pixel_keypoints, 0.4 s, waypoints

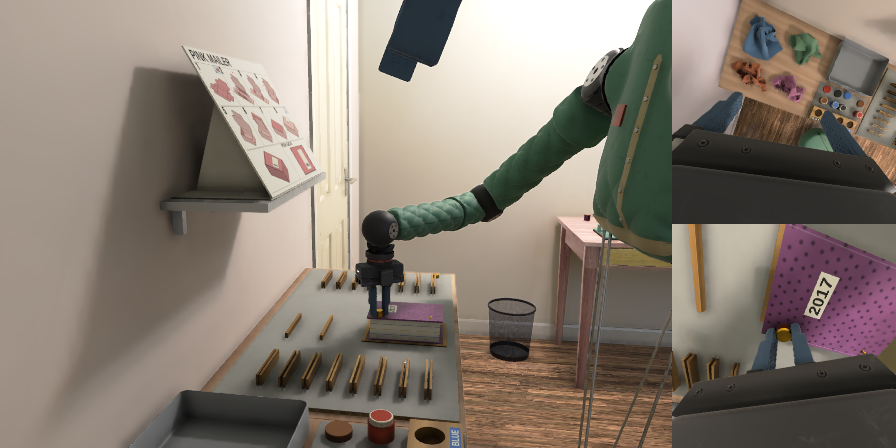R 108 214 1346, 1 98 21, 94 -8 32, 21. L 37 -90 273, -35 91 21, 5 -20 98, 110. Base. Camera 573, -1 -98 -21

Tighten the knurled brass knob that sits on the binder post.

R542557500538626508545628491 L670058497565252500586206501 B500500500
